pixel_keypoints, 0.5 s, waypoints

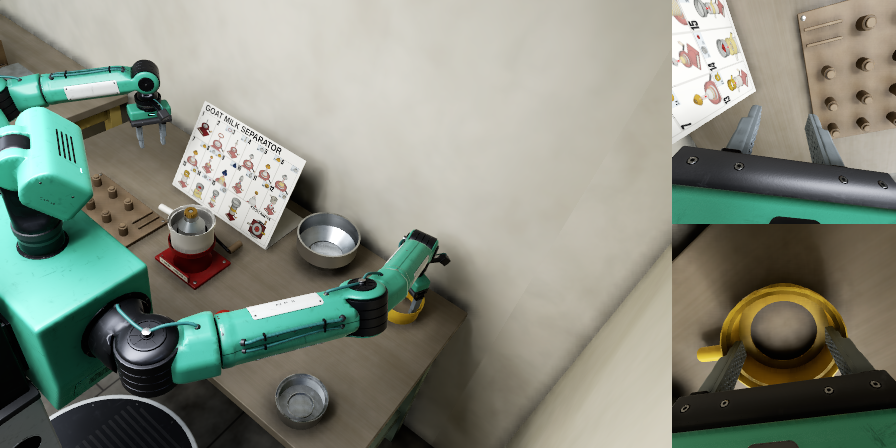R 188 210 1506, -15 74 66, 48 64 -60, 89. L -538 -242 1561, -15 72 68, -86 24 -45, 50. Base. Camera 1171, 15 -72 -67

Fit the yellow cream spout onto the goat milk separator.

R575549480555571485575617478 L313323500 B500500500
